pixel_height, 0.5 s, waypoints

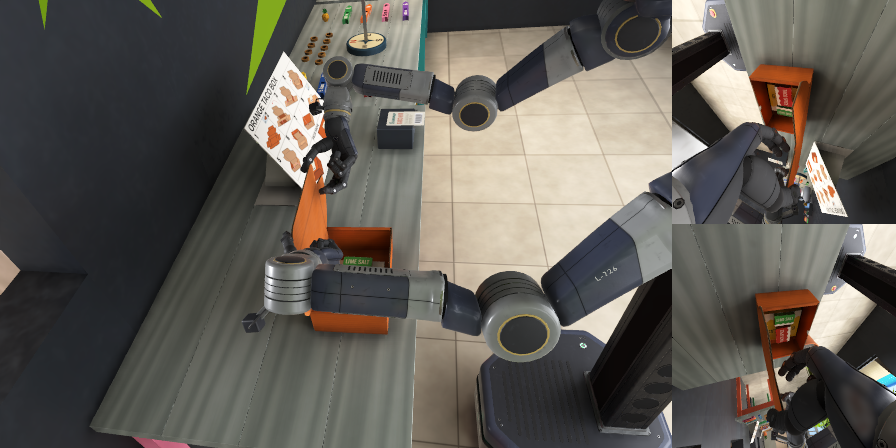R -119 620 766, -58 17 -80, 54 81 -22, 49, tips 15 15 124, 24 79 125, 6 79 125, -10 40 67, -21 39 59. L -142 619 572, -36 16 92, -58 -81 -8, 48, tips 15 -15 124, 24 -78 125, 6 -79 125, -10 -41 67, -21 -39 60. Base. Camera 874, -9 70 71, 99 12 0

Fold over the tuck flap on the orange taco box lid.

R318180251538485534502t500500500i500501500m500501500r500500500l500500500 L303244252472514542502t501501500i500498500m500499500r500500500l501500500 B500500500
